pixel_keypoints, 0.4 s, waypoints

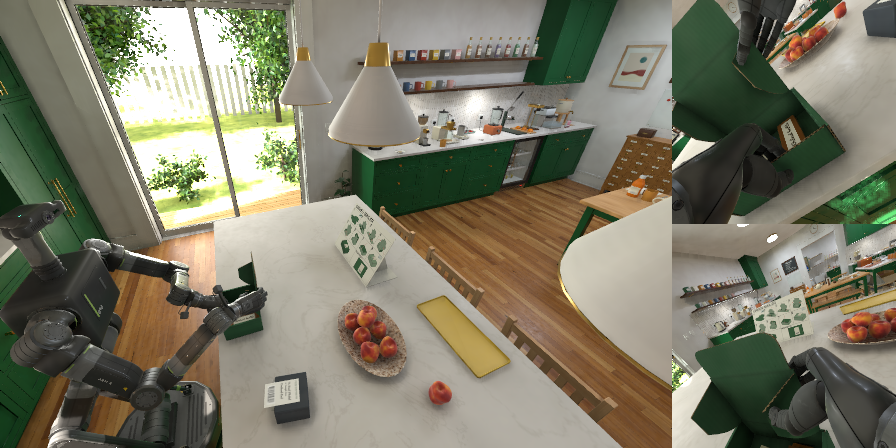R -342 282 1157, -20 -5 98, 96 -23 18, 37, tips 14 20 124, 21 71 125, 4 72 125, -13 69 122, -27 71 109. L -494 414 1237, 17 81 56, -92 33 -20, 0, tips 14 -39 124, 21 -52 124, 4 -52 125, -12 -53 122, -28 -54 110. Base. Camera 1042, -1 -85 -53

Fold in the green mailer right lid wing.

R416613496414601497423597494t501508499i500494499m500496499r500495500l500496500 L378613505387641505391639505t503483494i500507497m500505498r500502499l501502499 B500500500
